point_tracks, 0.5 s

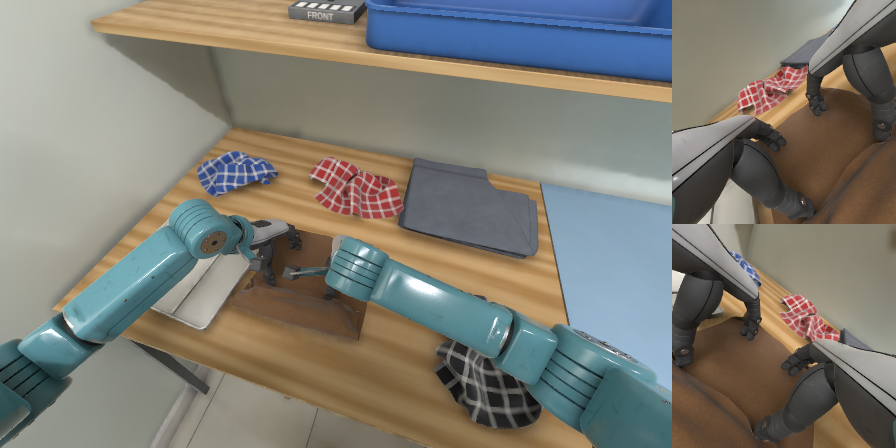R -4 102 609, -19 64 75, 18 -73 66, 81, tips 15 -1 125, 21 94 125, 4 95 126. L -109 78 631, 16 71 68, -41 68 -61, 82, tips 15 2 125, 21 -95 125, 4 -95 125. Base. Head 9 49. Camera 1323, 0 -66 -75
0: (345.6, 237.9, 0.519)
1: (328.1, 295.6, 0.576)
2: (337.4, 253.7, 0.642)
3: (0.015, -0.001, 0.125)
4: (0.021, 0.094, 0.125)
5: (0.004, 0.095, 0.126)
10: (264.9, 218.7, 0.549)
11: (269.8, 279.6, 0.599)
12: (295.0, 242.9, 0.662)
13: (0.015, 0.002, 0.125)
14: (0.021, -0.095, 0.125)
15: (0.004, -0.095, 0.125)
base: (0.000, 0.000, 0.000)
head: (0.151, 0.851)

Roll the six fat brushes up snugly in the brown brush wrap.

0: (344.9, 240.8, 0.519)
1: (326.7, 301.1, 0.571)
2: (337.2, 255.0, 0.645)
3: (0.015, -0.007, 0.125)
4: (0.021, 0.100, 0.125)
5: (0.004, 0.100, 0.126)
10: (264.6, 220.9, 0.549)
11: (268.0, 283.6, 0.596)
12: (295.6, 243.7, 0.664)
13: (0.015, 0.006, 0.125)
14: (0.021, -0.099, 0.125)
15: (0.004, -0.100, 0.126)
